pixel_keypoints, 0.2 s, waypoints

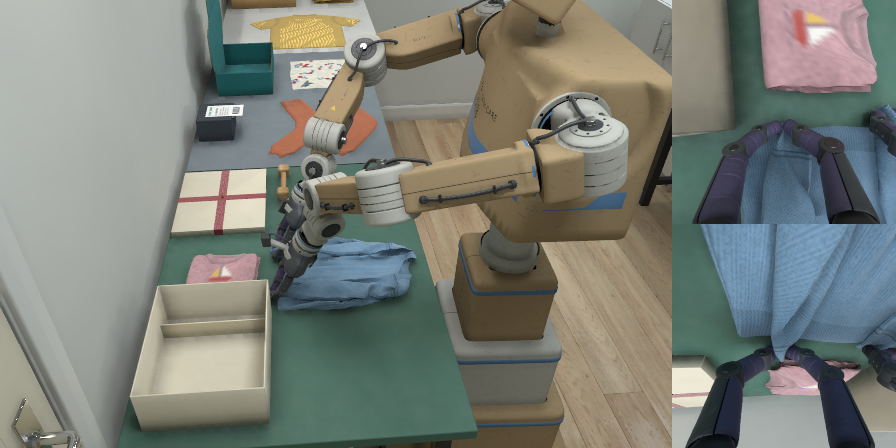R -140 64 1371, -44 80 40, 15 51 -85, 2, tips 0 -11 146, 0 8 147. L -133 141 1269, -47 65 59, 1 -67 75, 0, tips 0 7 148, 0 -10 147. Base. Camera 1694, -1 -80 -60

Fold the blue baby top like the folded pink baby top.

R462478500441537498441543502t500509497i500488495 L462545501440591501439601501t500490495i500513495 B500500500
